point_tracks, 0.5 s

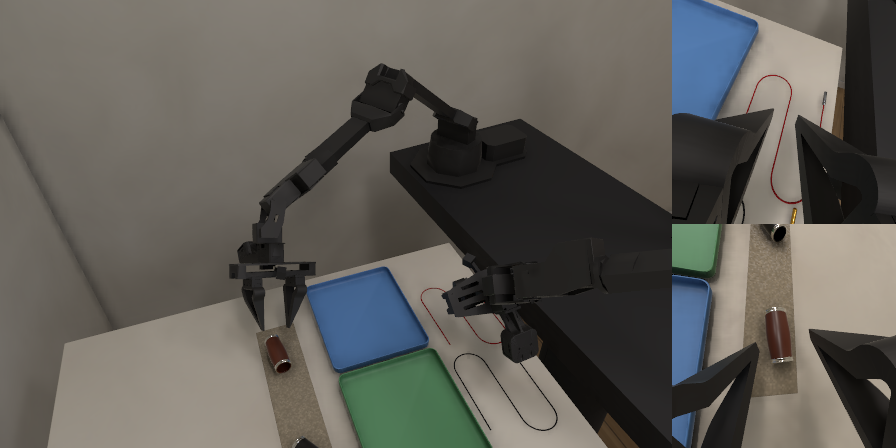R -105 169 861, 2 100 -5, -83 -1 -56, 47. L 226 121 879, -19 21 96, 93 -28 24, 21. Camera 722, -7 -79 -61
0: (273.1, 251.2, 0.867)
1: (290.8, 319.2, 0.879)
2: (255.9, 322.9, 0.842)
10: (497.5, 286.0, 0.764)
11: (473.5, 288.3, 0.884)
12: (453.1, 295.6, 0.874)

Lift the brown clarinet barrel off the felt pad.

0: (274.3, 265.5, 0.877)
1: (290.2, 333.5, 0.885)
2: (254.9, 336.1, 0.850)
10: (494.4, 290.6, 0.784)
11: (472.9, 294.9, 0.904)
12: (452.5, 301.1, 0.894)
